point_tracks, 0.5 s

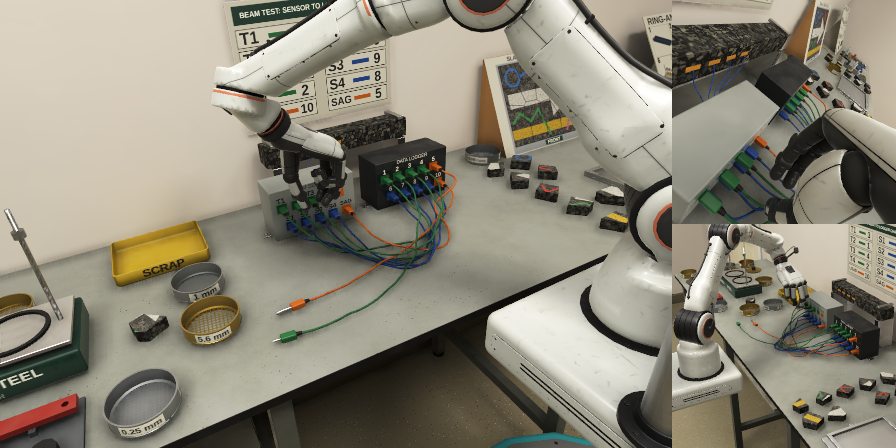R -46 -53 959, 6 85 52, 83 -33 45, 21, tips 21 45 177, 34 87 178, 9 87 178, -14 57 94, -31 56 84. Base. Camera 539, -9 -87 -49
0: (308.6, 144.6, 0.897)
1: (305.3, 200.9, 0.950)
2: (321.5, 195.0, 0.968)
3: (0.021, 0.045, 0.177)
4: (0.034, 0.087, 0.178)
5: (0.009, 0.087, 0.178)
6: (-0.014, 0.057, 0.094)
7: (-0.031, 0.056, 0.084)
base: (0.000, 0.000, 0.000)

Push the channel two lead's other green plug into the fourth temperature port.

0: (309.4, 160.4, 0.831)
1: (308.3, 221.2, 0.879)
2: (320.5, 212.6, 0.905)
4: (0.034, 0.086, 0.178)
6: (-0.014, 0.057, 0.093)
7: (-0.030, 0.056, 0.084)
